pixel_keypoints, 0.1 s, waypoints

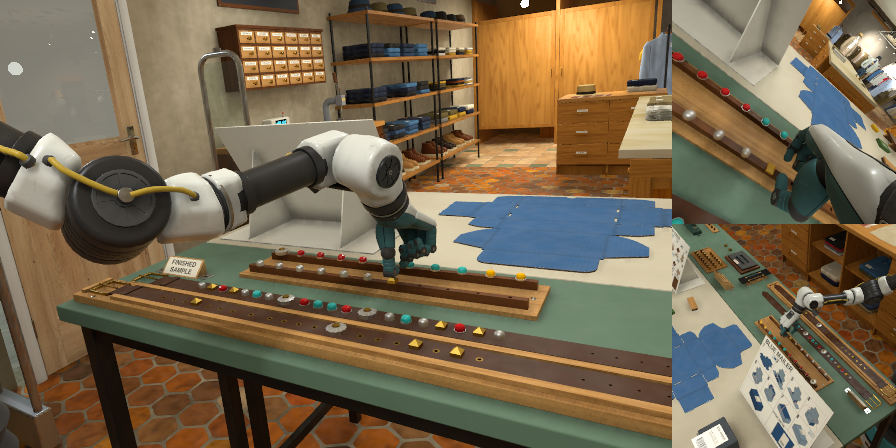R 104 80 818, 10 96 27, 51 -28 81, 9, tips 17 30 107, 18 64 108, 6 43 74, -10 41 66, -21 39 59. Base. Camera 343, -10 -96 -27

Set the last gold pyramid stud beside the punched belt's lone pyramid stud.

R551472512553583511560574511t500500500i500500500m500500499r499500500l500500499 B500501500
